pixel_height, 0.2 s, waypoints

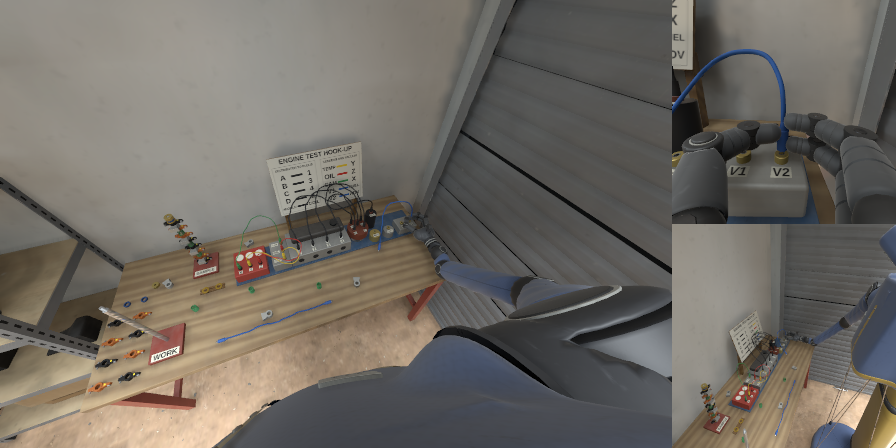R 417 921 864, -32 -3 95, 95 2 33, 4, tips 0 -15 158, 15 9 160, -15 13 160. Base. Camera 1012, 0 75 66, 100 0 0

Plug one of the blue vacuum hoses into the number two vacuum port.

R410215090500500500496t500515491i500488492m500488493 B500500500
